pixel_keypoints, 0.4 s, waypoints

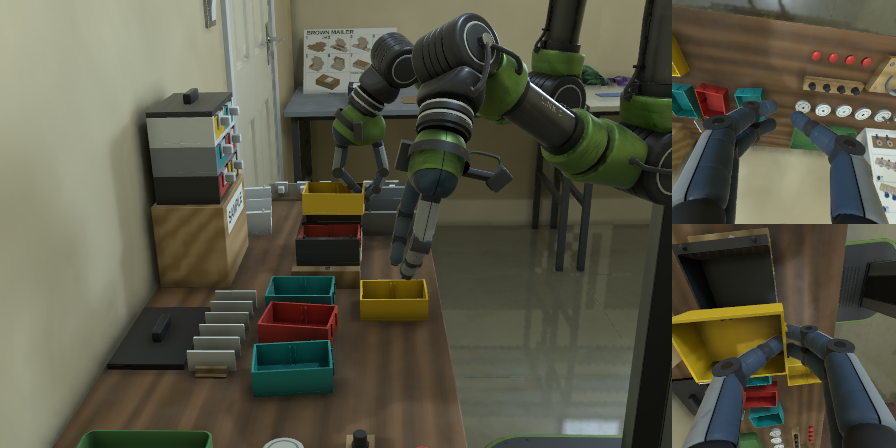R 47 -58 1278, 7 94 35, 100 -5 -8, 0, tips 0 -7 144, 12 7 146, -12 7 146. L 82 40 817, -22 91 35, -4 35 -94, 14, tips 0 16 145, 12 -15 146, -12 -15 146. Base. Camera 542, -3 -94 -35

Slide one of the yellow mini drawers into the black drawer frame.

R522350502520449502531448501t500528482i500477487m500477487 L599402502572561500570541505t500500500i500500500m500499500 B501435500
